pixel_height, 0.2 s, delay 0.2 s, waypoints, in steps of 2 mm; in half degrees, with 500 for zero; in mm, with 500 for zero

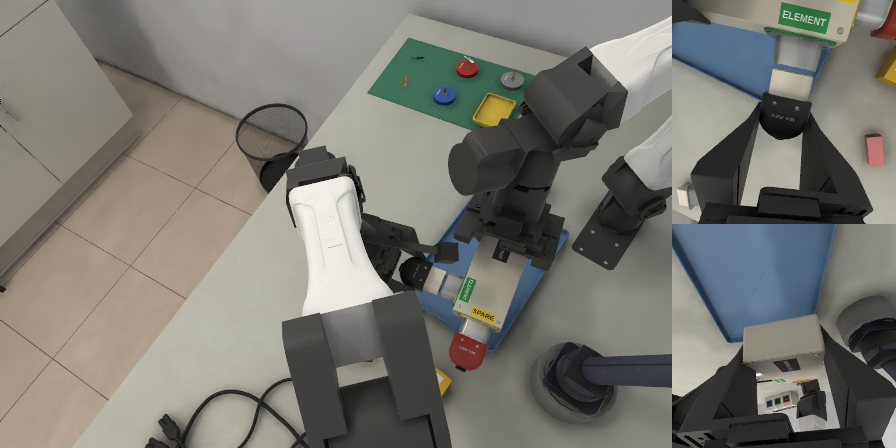R 179 608 307, -11 94 -33, 88 -6 -47, 66. L 47 622 274, 42 90 8, -43 28 -86, 45. Camera 1512, -9 86 50, 99 11 0

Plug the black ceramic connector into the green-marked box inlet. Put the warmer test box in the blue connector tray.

R505242452500500500490 L417272446500500500491
